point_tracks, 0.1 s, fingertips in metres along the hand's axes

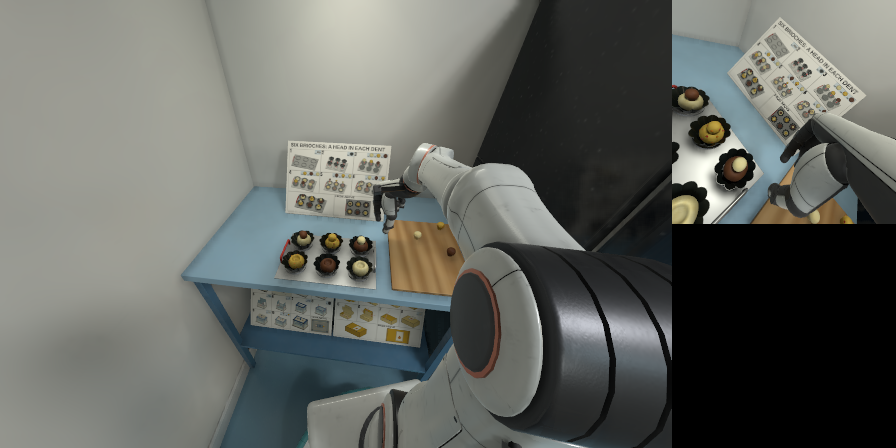R 155 -6 750, -1 78 63, -22 -61 76, 24, tips 21 35 176, 22 98 178, 9 62 105, -14 57 94, -30 55 85. Base. Head -10 39. Camera 1441, 0 -78 -63
0: (386.7, 190.1, 0.675)
1: (383.7, 225.4, 0.734)
2: (378.7, 217.4, 0.767)
3 thumb: (0.021, 0.035, 0.176)
4 index: (0.022, 0.098, 0.178)
5 middle: (0.009, 0.062, 0.105)
6 ring: (-0.014, 0.057, 0.094)
7 little: (-0.030, 0.055, 0.085)
base: (0.000, 0.000, 0.000)
head: (-0.175, 0.681)

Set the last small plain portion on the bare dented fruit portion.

0: (401.2, 189.0, 0.687)
1: (397.3, 223.8, 0.746)
2: (391.9, 216.0, 0.779)
5 middle: (0.009, 0.061, 0.105)
7 little: (-0.030, 0.055, 0.084)
